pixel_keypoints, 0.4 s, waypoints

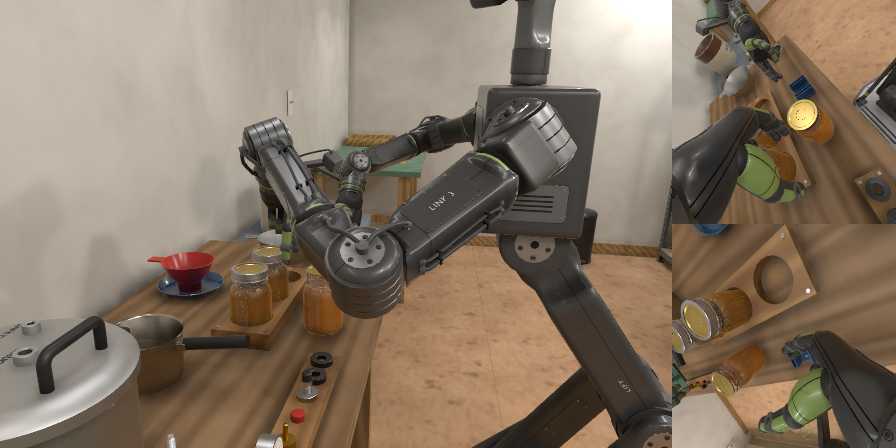R 12 28 1196, 6 45 -89, -32 86 40, 89, tips 15 -5 124, 24 99 125, 7 99 125, -10 40 66, -22 39 59. L -77 48 946, -2 98 18, -19 17 -97, 66, tips 15 -6 125, 24 -87 125, 7 -87 125, -10 -40 66, -22 -39 60. Base. Camera 500, 1 -96 -27

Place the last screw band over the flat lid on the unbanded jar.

R493468518524484541495533527t500500500i500501500m500500500r500500500l500500500 L435477461427588463441570461t500500500i500499500m500500500r500500500l500500500 B499500500
